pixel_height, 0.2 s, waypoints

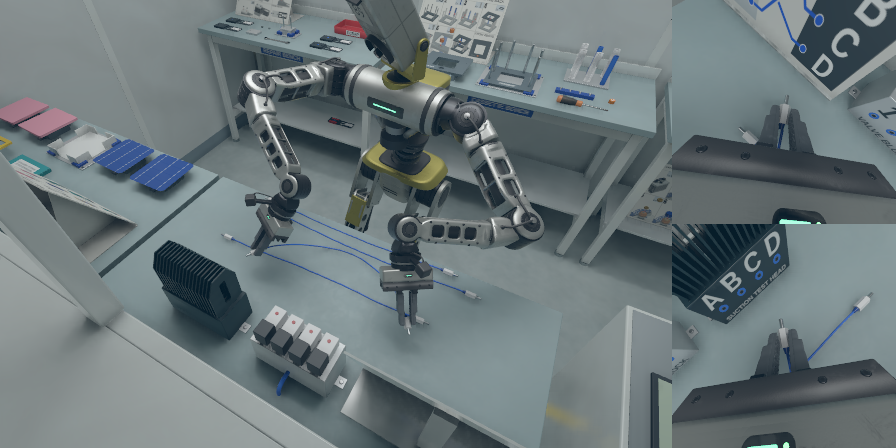R -220 768 640, -54 79 -28, -47 -1 88, 14. L 150 768 430, 4 77 -64, -100 0 -6, 14. Base. Camera 848, -1 73 69, 100 1 0

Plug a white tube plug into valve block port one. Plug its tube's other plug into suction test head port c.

R247251076499481500486 L385317076500520500486 B500500500
